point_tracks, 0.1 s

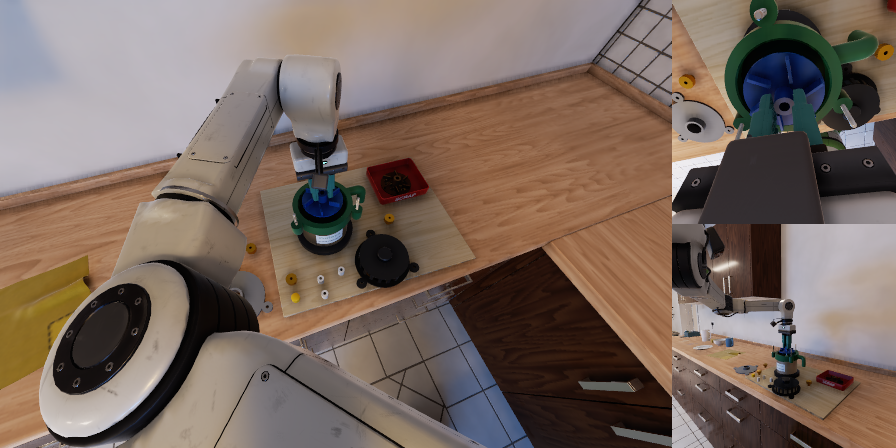R -30 -70 535, 0 52 86, 97 -22 13, 21. Base. Head -14 59. Camera 601, 0 -52 -86
0: (317.4, 146.6, 0.433)
1: (311.7, 192.1, 0.533)
2: (330.1, 188.3, 0.538)
base: (0.000, 0.000, 0.000)
head: (-0.250, 1.026)

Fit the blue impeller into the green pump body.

0: (317.6, 150.9, 0.441)
1: (316.5, 193.9, 0.542)
2: (325.5, 192.0, 0.545)
head: (-0.248, 1.025)
